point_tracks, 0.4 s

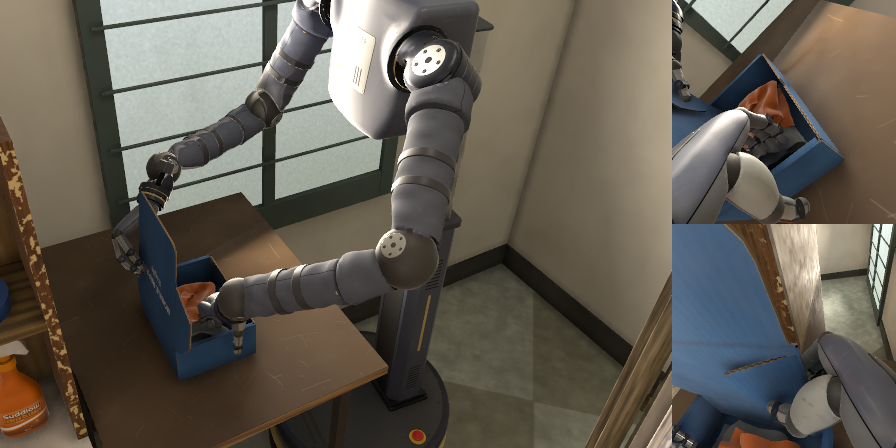R -389 86 1377, 33 94 -13, -87 25 -42, 5, tips 15 29 124, 21 48 125, 4 50 125, -12 54 121, -27 60 109. L -209 219 1350, -7 79 61, 44 57 -70, 66, tips 15 -6 124, 21 -87 125, 4 -87 125, -12 -88 121, -27 -88 110. Base. Camera 1086, 7 -79 -61
0: (124.8, 210.3, 1.392)
1: (148.2, 264.1, 1.382)
2: (136.0, 267.5, 1.372)
3: (0.015, 0.029, 0.124)
4: (0.021, 0.048, 0.125)
5: (0.004, 0.050, 0.125)
6: (-0.012, 0.054, 0.121)
7: (-0.027, 0.060, 0.109)
10: (227.6, 289.2, 1.277)
11: (236.5, 348.9, 1.320)
12: (222.1, 319.2, 1.380)
13: (0.015, -0.006, 0.124)
14: (0.021, -0.087, 0.125)
15: (0.004, -0.087, 0.125)
16: (-0.012, -0.088, 0.121)
17: (-0.027, -0.088, 0.110)
base: (0.000, 0.000, 0.000)

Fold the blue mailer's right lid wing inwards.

0: (125.0, 210.6, 1.392)
1: (147.3, 264.8, 1.381)
2: (137.4, 267.5, 1.373)
3: (0.016, 0.043, 0.120)
4: (0.020, 0.041, 0.122)
5: (0.004, 0.043, 0.121)
6: (-0.012, 0.052, 0.121)
10: (227.3, 284.2, 1.269)
11: (236.3, 344.5, 1.312)
12: (221.8, 314.7, 1.372)
17: (-0.027, -0.089, 0.109)
